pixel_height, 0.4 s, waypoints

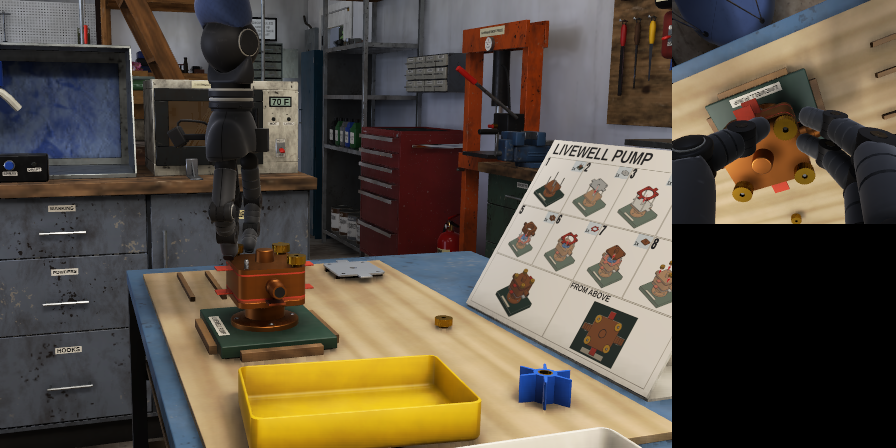R -138 197 1056, 1 100 0, 11 0 99, 28, tips 0 -26 176, 15 24 178, -15 25 178. Base. Camera 331, 0 16 99, 100 -1 0

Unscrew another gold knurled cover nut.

R232239135500540500501t500500500i500499499m500500500 B500500500
